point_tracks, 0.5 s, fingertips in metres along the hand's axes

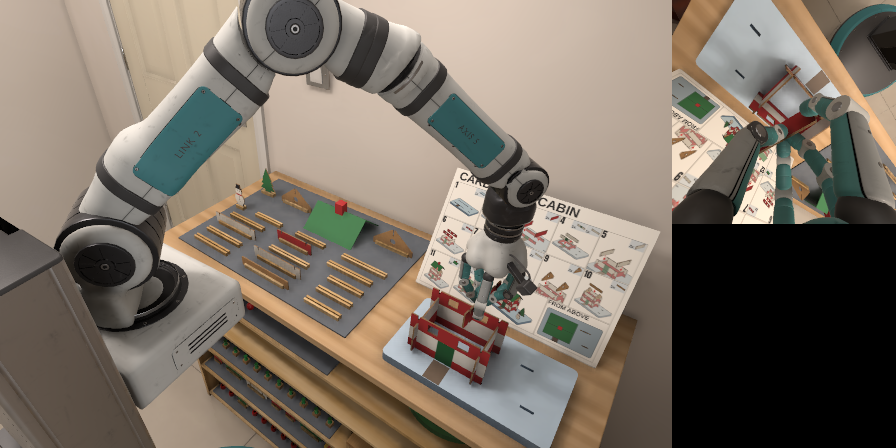R 274 135 811, 0 81 59, -70 -42 58, 2, tips 0 -6 145, 41 -13 147, 6 8 146, -7 8 146, -41 -13 147. Base. Camera 1577, -1 -81 -59
0: (497.1, 245.7, 0.740)
1: (488.7, 299.3, 0.804)
2: (478.0, 293.2, 0.817)
3 thumb: (0.000, -0.006, 0.145)
4 index: (0.041, -0.013, 0.147)
5 middle: (0.006, 0.008, 0.146)
6 ring: (-0.007, 0.008, 0.146)
7 little: (-0.041, -0.013, 0.147)
base: (0.000, 0.000, 0.000)

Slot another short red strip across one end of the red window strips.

0: (511.3, 270.7, 0.738)
1: (501.9, 321.6, 0.804)
2: (491.3, 316.6, 0.814)
3 thumb: (0.000, 0.003, 0.139)
4 index: (0.040, -0.013, 0.147)
5 middle: (0.000, 0.003, 0.142)
6 ring: (-0.002, 0.002, 0.141)
7 little: (-0.040, -0.013, 0.147)
